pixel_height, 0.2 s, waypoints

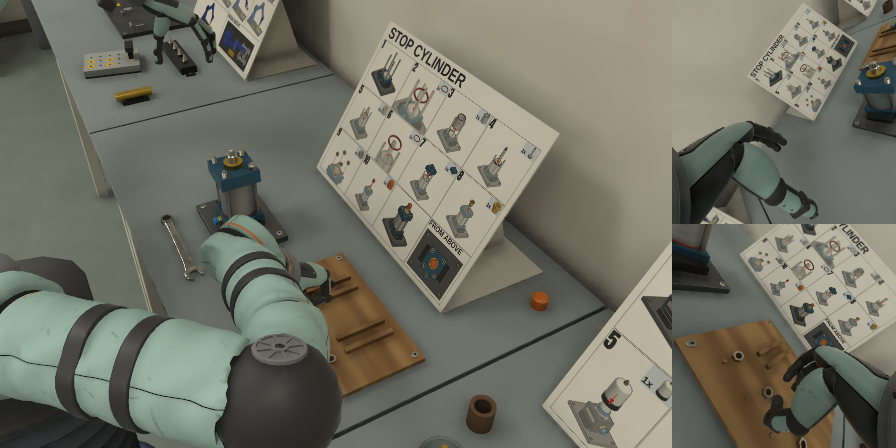R -44 654 598, 0 100 0, 76 0 65, 12, tips 14 22 91, 14 57 91, 5 36 62. L -268 474 1037, 0 100 0, -99 0 -14, 74, tips 12 4 105, 20 -82 105, 6 -83 105. Camera 687, 0 64 77, 100 0 0

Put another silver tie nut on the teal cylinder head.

R306316024500500500499t500500500i500500500m500500500 L183056213500500500501t500500500i500501500m500500500
